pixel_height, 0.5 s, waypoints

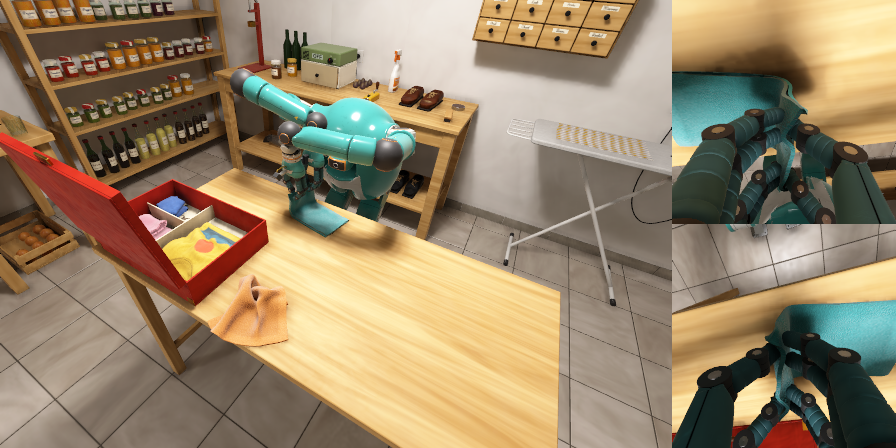R -64 630 993, -8 100 -4, 76 3 -65, 0, tips 0 -11 145, 12 6 147, -12 7 147. L -112 630 937, 4 100 9, -76 -3 65, 0, tips 0 9 145, 12 -7 145, -12 -6 147. Base. Camera 714, 3 63 78, 100 -5 0

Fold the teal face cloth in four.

R311185089502501501499t500527484i500478488m500479488 L296193088500500501500t500473484i500519491m500522488 B500501500
